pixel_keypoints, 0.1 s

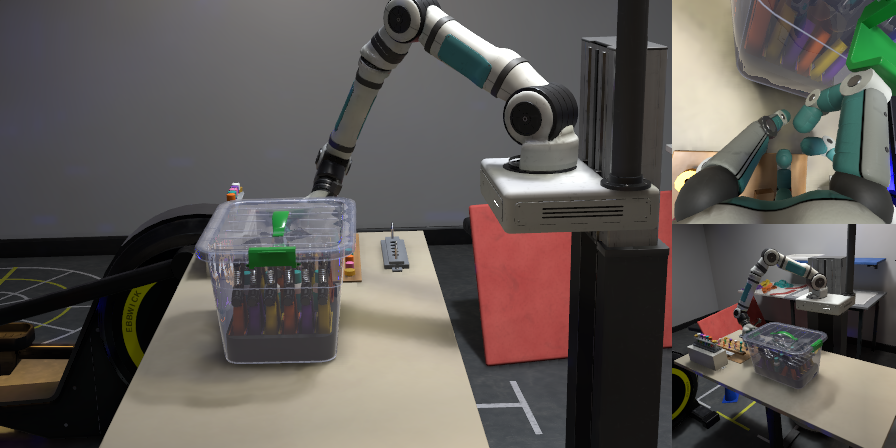R -62 59 2190, -23 82 -53, -83 13 55, 20, tips 0 0 147, 27 -9 109, 16 22 109, -16 22 109, -26 -8 108. Base. Camera 718, -3 -97 -26

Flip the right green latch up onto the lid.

R484474500479538500463541501t500500500i501499500m500500500r500500500l500500500
